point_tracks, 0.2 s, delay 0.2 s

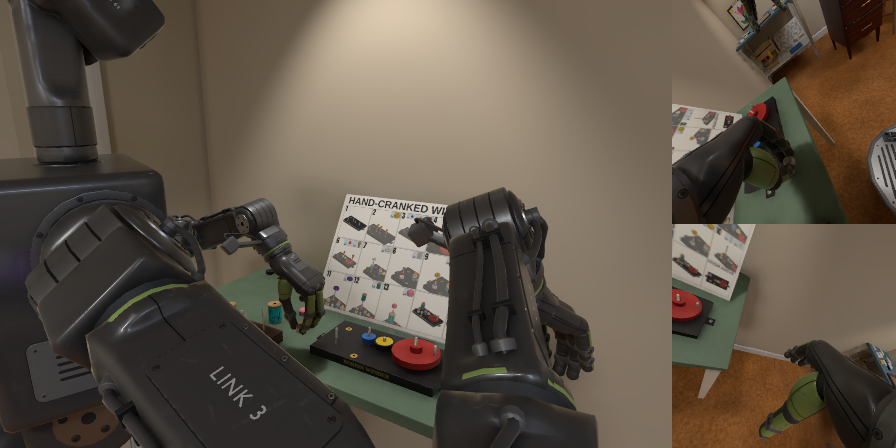R 216 178 498, 0 97 24, 84 -13 52, 96, tips 15 -12 123, 21 106 124, 4 106 125, -13 107 122, -28 104 102. L -67 192 815, 0 97 24, -89 -11 44, 8, tips 15 -33 125, 24 -56 126, 6 -55 125, -10 -41 57, -21 -41 52. Base. Camera 1264, -1 -97 -24
0: (531.4, 279.2, 0.469)
1: (487.6, 392.5, 0.468)
2: (549.1, 360.8, 0.529)
3: (0.015, -0.012, 0.123)
4: (0.021, 0.106, 0.124)
5: (0.004, 0.106, 0.125)
6: (-0.013, 0.107, 0.122)
7: (-0.028, 0.104, 0.102)
10: (298.2, 263.9, 0.786)
11: (293.5, 321.8, 0.821)
12: (305.9, 324.9, 0.809)
13: (0.015, -0.033, 0.125)
14: (0.024, -0.056, 0.126)
15: (0.006, -0.055, 0.125)
16: (-0.010, -0.041, 0.057)
17: (-0.021, -0.041, 0.052)
base: (0.000, 0.000, 0.000)

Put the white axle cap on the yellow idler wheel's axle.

0: (532.2, 279.7, 0.469)
1: (488.3, 393.0, 0.468)
2: (549.7, 361.2, 0.529)
10: (325.3, 264.8, 0.777)
11: (321.1, 324.6, 0.807)
12: (331.5, 325.3, 0.804)
13: (0.015, -0.045, 0.121)
14: (0.022, -0.050, 0.123)
15: (0.006, -0.049, 0.123)
16: (-0.010, -0.044, 0.055)
17: (-0.021, -0.042, 0.051)
